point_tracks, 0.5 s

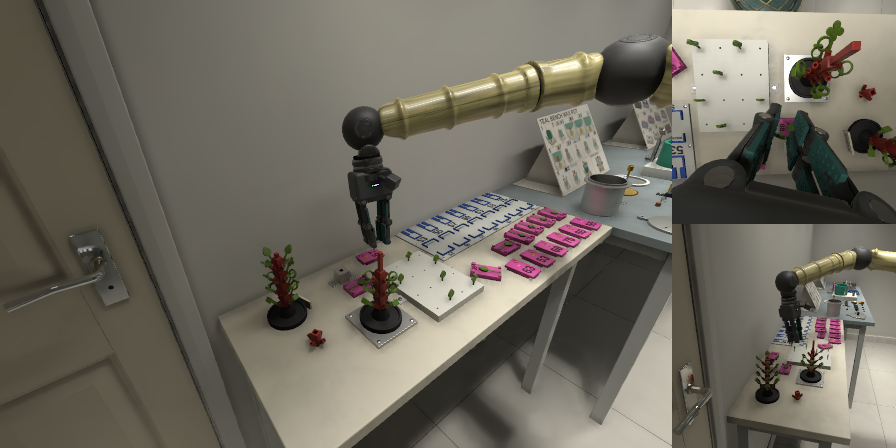R 90 26 707, 15 95 27, -95 22 -24, 20. Camera 506, -7 -89 -46
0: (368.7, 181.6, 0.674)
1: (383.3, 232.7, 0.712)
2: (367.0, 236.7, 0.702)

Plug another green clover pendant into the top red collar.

0: (349.2, 173.8, 0.548)
1: (360.3, 231.1, 0.610)
2: (350.7, 229.7, 0.618)
